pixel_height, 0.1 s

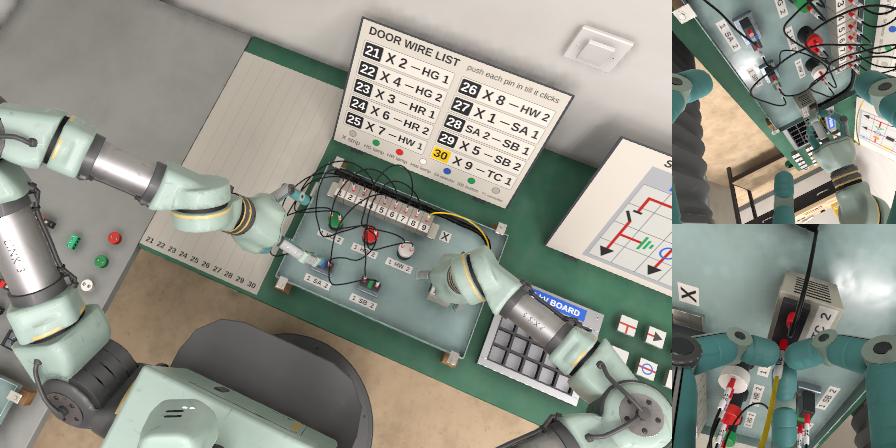R 206 1091 189, -6 99 13, -63 7 -78, 7, tips 0 -13 131, 8 5 130, -10 6 132. L -75 919 238, 46 88 3, 22 -16 96, 110, tips 0 63 147, 55 -31 147, -55 -32 147. Base. Camera 1196, 0 96 27, 100 0 0

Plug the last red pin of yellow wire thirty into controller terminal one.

R443279125500500500519t500488501i512506501m490506500 L292234279494479505510t500506500i504498499m496498499 B500500500
